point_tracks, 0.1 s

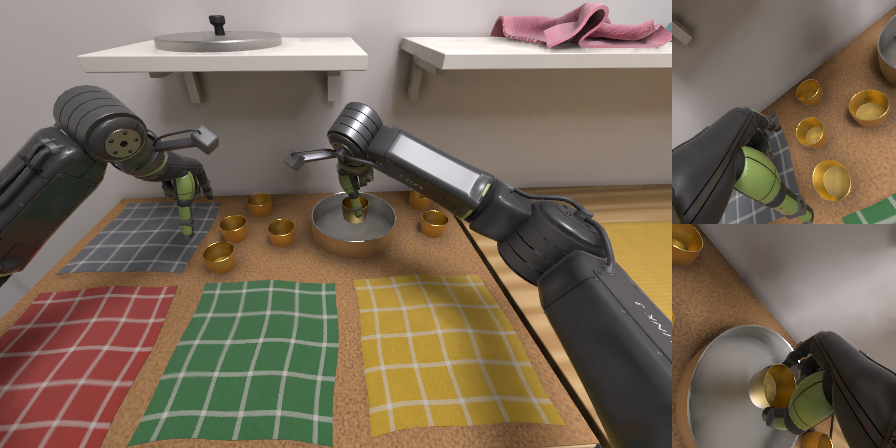R 41 -48 614, 21 75 62, -13 -61 78, 35, tips 15 12 124, 15 79 126, 6 45 63, -10 43 56, -22 42 51. L -254 -23 519, 0 79 62, 5 62 -79, 72, tips 15 12 123, 16 -105 124, 6 -43 74, -10 -40 67, -21 -39 60. Base. Head -3 38. Camera 1222, 0 -79 -62
0: (343.1, 151.3, 0.539)
1: (356.1, 208.2, 0.592)
2: (351.4, 194.4, 0.635)
3: (0.015, 0.012, 0.124)
4: (0.015, 0.079, 0.126)
5: (0.006, 0.045, 0.063)
6: (-0.010, 0.043, 0.056)
7: (-0.022, 0.042, 0.051)
10: (175.9, 149.3, 0.445)
11: (189.7, 226.0, 0.483)
12: (206.2, 197.2, 0.555)
13: (0.015, 0.012, 0.123)
14: (0.016, -0.105, 0.124)
15: (0.006, -0.043, 0.074)
16: (-0.010, -0.040, 0.067)
17: (-0.021, -0.039, 0.060)
base: (0.000, 0.000, 0.000)
head: (-0.052, 0.663)

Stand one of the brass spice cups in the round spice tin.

0: (342.8, 159.9, 0.550)
1: (354.7, 212.9, 0.610)
2: (351.5, 202.8, 0.641)
3: (0.016, 0.027, 0.123)
4: (0.017, 0.063, 0.123)
5: (0.006, 0.044, 0.063)
6: (-0.010, 0.042, 0.056)
7: (-0.021, 0.042, 0.051)
10: (176.0, 149.3, 0.445)
11: (189.9, 225.9, 0.483)
12: (206.3, 197.2, 0.555)
14: (0.016, -0.106, 0.124)
16: (-0.010, -0.041, 0.067)
17: (-0.021, -0.038, 0.060)
